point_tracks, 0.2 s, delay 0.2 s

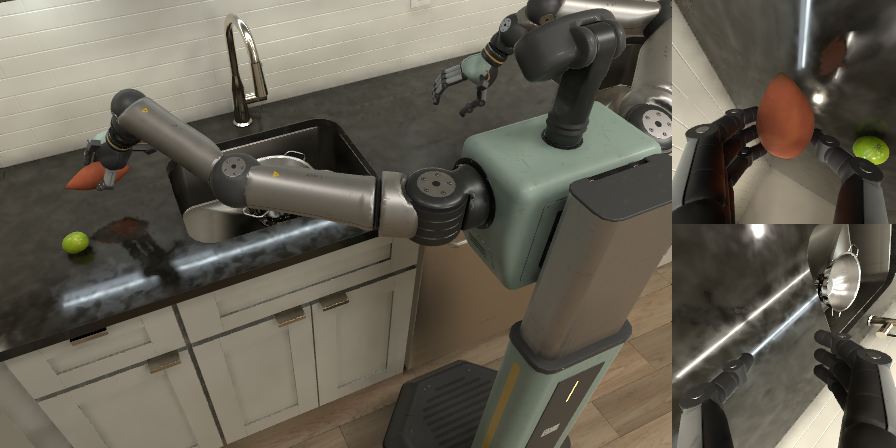R 298 -314 1429, -51 58 64, -86 -41 -31, 70, tips 0 -44 145, 23 42 146, 0 43 147, -23 43 147. L -565 -125 1319, -59 39 70, 25 92 -30, 54, tips 0 38 144, 23 -33 146, 0 -34 147, -23 -25 145. Camera 1855, -2 -71 -70
0: (481.6, 66.6, 1.352)
1: (463.7, 110.0, 1.443)
2: (436.2, 93.3, 1.415)
3: (0.000, -0.044, 0.145)
4: (0.023, 0.042, 0.146)
5: (0.000, 0.043, 0.147)
6: (-0.023, 0.043, 0.147)
10: (114.1, 146.0, 1.235)
11: (100.2, 184.6, 1.308)
12: (96.5, 157.0, 1.330)
13: (0.000, 0.038, 0.144)
14: (0.023, -0.033, 0.146)
15: (0.000, -0.034, 0.147)
16: (-0.023, -0.025, 0.145)

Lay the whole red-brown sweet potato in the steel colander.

0: (481.7, 66.6, 1.353)
1: (463.8, 110.1, 1.443)
2: (436.3, 93.3, 1.415)
3: (0.000, -0.045, 0.145)
10: (122.3, 144.1, 1.235)
11: (109.6, 180.6, 1.312)
12: (107.0, 158.8, 1.332)
13: (0.000, 0.012, 0.138)
14: (0.023, -0.016, 0.142)
15: (0.000, -0.014, 0.143)
16: (-0.023, -0.018, 0.143)
